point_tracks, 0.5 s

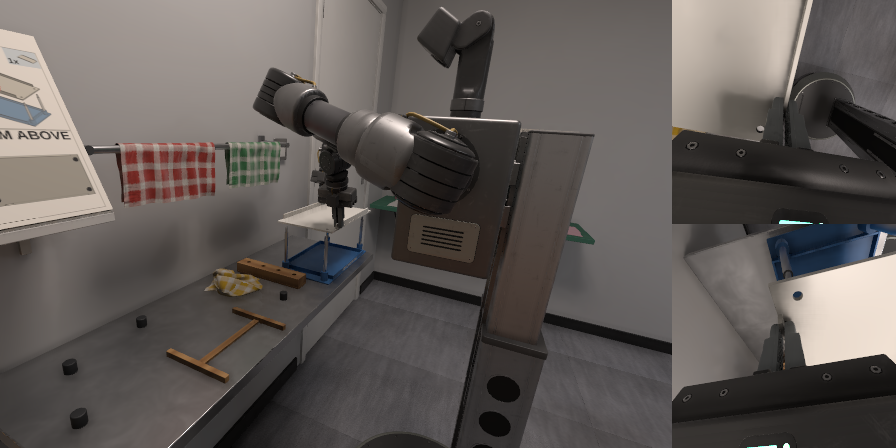R -59 -92 1352, -17 98 3, 91 17 -39, 5. L 9 -3 1050, 4 87 49, 91 17 -39, 5. Base. Camera 487, 7 -96 -28
0: (325.5, 171.4, 1.348)
1: (317.8, 200.0, 1.356)
2: (323.2, 200.8, 1.347)
10: (336.1, 187.3, 0.991)
11: (341.3, 222.8, 1.045)
12: (334.2, 221.5, 1.054)
base: (0.000, 0.000, 0.000)

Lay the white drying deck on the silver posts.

0: (325.5, 173.1, 1.356)
1: (318.5, 201.6, 1.365)
2: (322.8, 202.3, 1.357)
10: (336.9, 189.8, 0.999)
11: (341.2, 224.7, 1.055)
12: (335.5, 223.6, 1.062)
